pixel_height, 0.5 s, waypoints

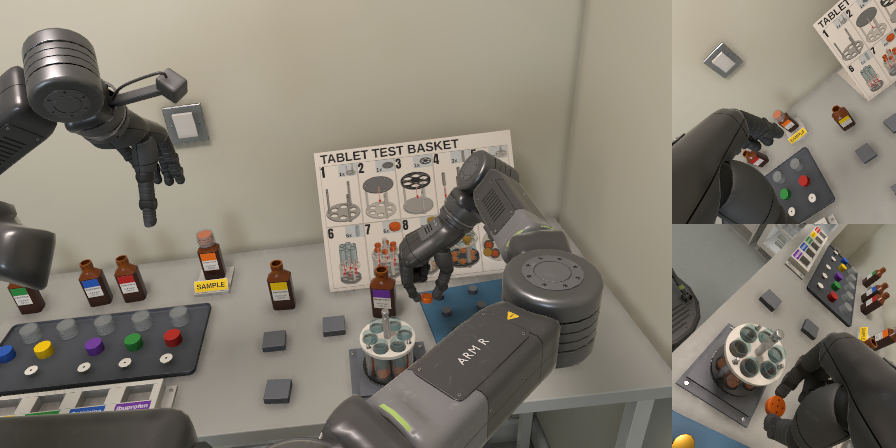R 86 584 716, 0 100 1, -100 0 -8, 9, tips 15 28 124, 16 61 125, 6 44 71, -10 40 63, -21 40 57. L -272 314 642, 0 100 0, -2 0 -100, 96, tips 15 12 123, 21 -106 124, 4 -106 125, -13 -107 122, -28 -104 102. Base. Camera 721, -6 51 86, 99 11 0

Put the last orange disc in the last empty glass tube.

R377302136500468500491t501504500i500498499m500500499r500500499l500500499 L162195407 B500500500
